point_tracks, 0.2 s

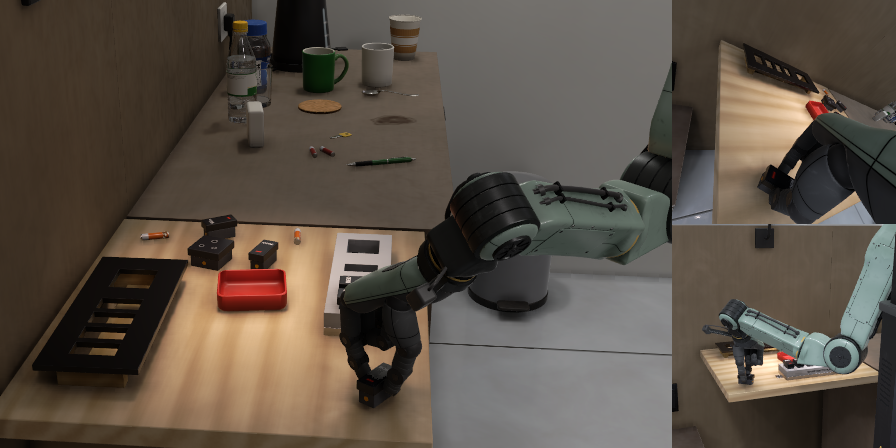R 49 172 1070, -2 91 41, -73 -29 62, 7, tips 19 37 148, 22 74 150, 8 52 81, -13 49 72. Base. Camera 625, 2 -91 -40
0: (381.1, 280.1, 1.021)
1: (386.5, 377.8, 1.062)
2: (368.4, 368.6, 1.079)
3: (0.019, 0.037, 0.148)
4: (0.022, 0.074, 0.150)
5: (0.008, 0.052, 0.081)
6: (-0.013, 0.049, 0.072)
base: (0.000, 0.000, 0.000)

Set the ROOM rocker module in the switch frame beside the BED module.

0: (380.1, 258.4, 1.012)
1: (383.1, 356.5, 1.055)
2: (369.5, 350.1, 1.067)
3: (0.023, 0.061, 0.140)
4: (0.025, 0.051, 0.141)
5: (0.008, 0.052, 0.077)
6: (-0.013, 0.050, 0.069)
